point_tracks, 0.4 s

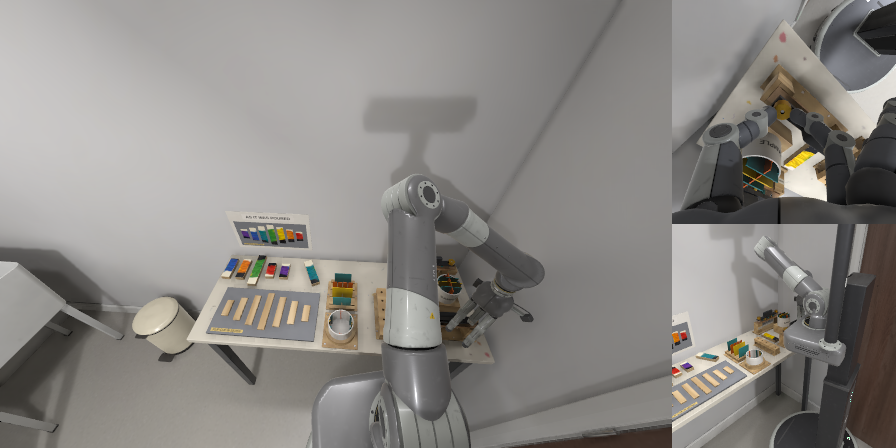R 500 327 795, 0 74 67, -82 39 -43, 17, tips 0 -22 176, 30 125 157, 0 18 178, -30 125 157. Base. Camera 922, 0 -74 -67
0: (491.5, 297.6, 0.715)
1: (478.6, 312.3, 0.803)
2: (472.9, 318.1, 0.787)
3: (0.000, -0.022, 0.176)
4: (0.030, 0.125, 0.157)
5: (0.000, 0.018, 0.178)
6: (-0.030, 0.125, 0.157)
base: (0.000, 0.000, 0.000)

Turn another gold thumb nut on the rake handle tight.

0: (493.2, 296.9, 0.710)
1: (475.1, 309.6, 0.804)
2: (479.1, 319.6, 0.777)
3: (0.000, -0.021, 0.176)
4: (0.030, 0.126, 0.156)
5: (0.000, 0.019, 0.178)
